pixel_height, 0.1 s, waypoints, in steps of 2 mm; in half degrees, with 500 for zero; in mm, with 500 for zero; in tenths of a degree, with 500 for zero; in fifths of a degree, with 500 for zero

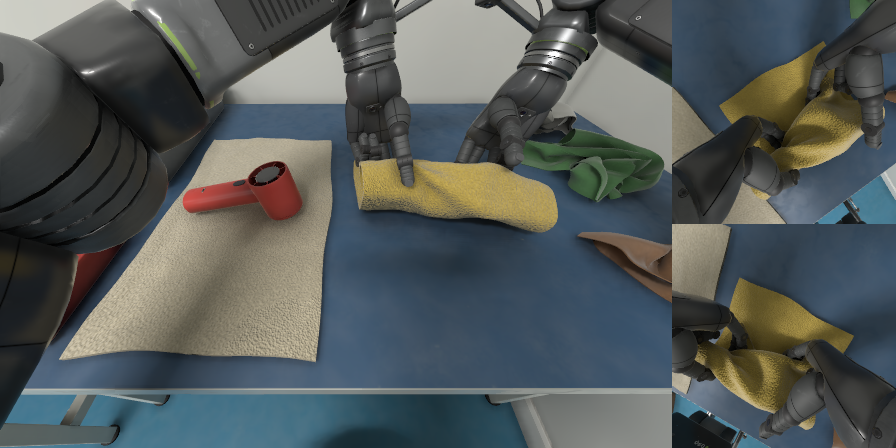R 190 196 257, -35 45 -82, -7 86 51, 96, tips 15 -13 123, 24 102 125, 6 98 127, -10 40 65, -22 39 57. L 85 193 245, 19 54 -82, -14 -81 -57, 35, tips 18 -23 125, 24 -74 126, 7 -71 126, -10 -43 56, -22 -42 51. Base. Head 0 20. Camera 1036, 0 75 66, 100 0 0

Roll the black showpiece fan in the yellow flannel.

R479172422501500500500t500501501i500506498m499518496r500500501l500500501 L401180421500500500485t499480495i499512498m500510497r500500500l501501501 B500500500 E497500
